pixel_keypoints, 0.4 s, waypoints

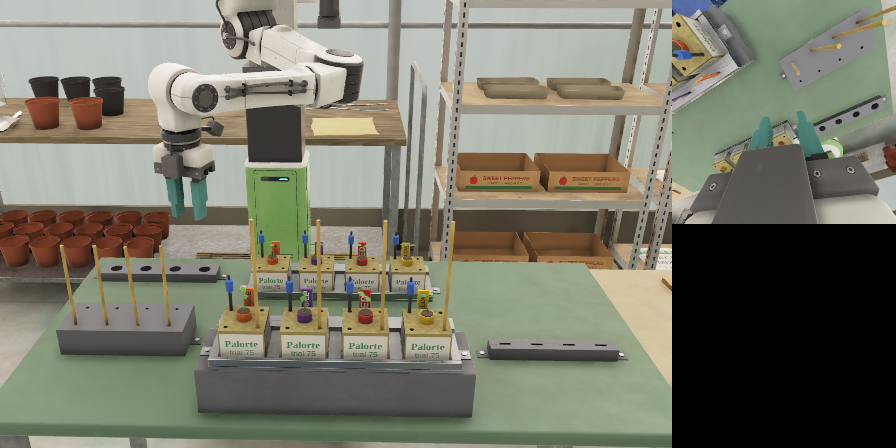R -268 -26 1177, 0 91 41, -94 -14 31, 36. Base. Camera 738, 0 -91 -41

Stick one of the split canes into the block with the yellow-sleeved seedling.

R316406473340503480309502468 B500500500
